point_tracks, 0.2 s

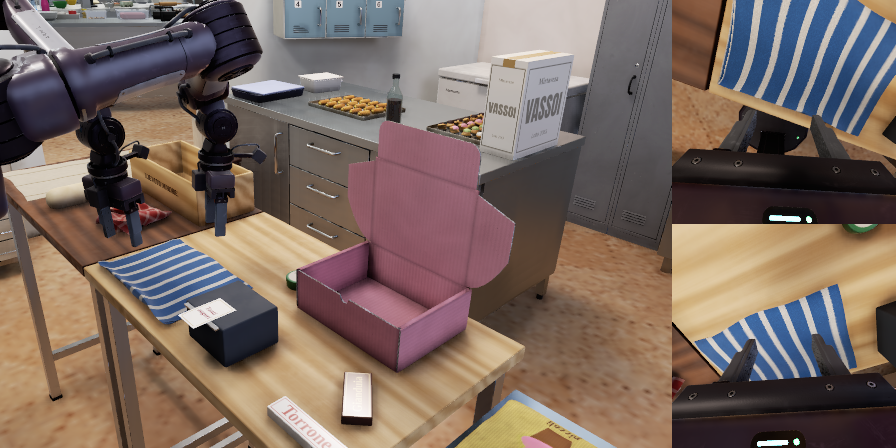R -249 -1 1167, -9 93 37, 44 37 -82, 66. L -417 22 1106, 2 89 46, 86 22 -46, 66. Base. Camera 603, 3 -91 -41
0: (215.0, 166.3, 1.123)
1: (208.9, 214.9, 1.203)
2: (219.8, 230.2, 1.132)
10: (109.3, 177.2, 1.051)
11: (137.1, 239.1, 1.086)
12: (106.7, 229.1, 1.126)
base: (0.000, 0.000, 0.000)

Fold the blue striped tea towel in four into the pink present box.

0: (207.8, 163.5, 1.142)
1: (197.5, 212.2, 1.216)
2: (217.5, 226.0, 1.154)
10: (113.9, 182.1, 1.034)
11: (139.0, 246.8, 1.062)
12: (116.2, 232.4, 1.117)
